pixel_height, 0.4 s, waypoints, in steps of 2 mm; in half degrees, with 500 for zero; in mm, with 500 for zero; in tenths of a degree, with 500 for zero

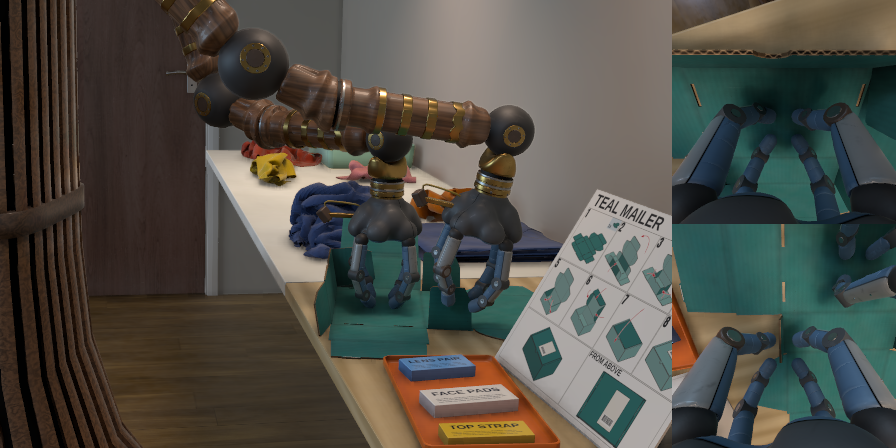R 223 459 1670, -20 98 7, 73 10 68, 40, tips 0 -30 179, 30 0 179, 0 30 179, -30 0 179. L 99 502 1801, 0 100 0, -68 0 73, 39, tips 0 29 179, 30 0 179, 0 -29 179, -30 0 179. Base. Camera 1323, 1 20 98, 100 -3 0

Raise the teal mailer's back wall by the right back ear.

R462294431501500501488t500506500i494500500m500494500r506500500 L381297408501500500501t500501500i499500501m500498501r500500500 B500500500
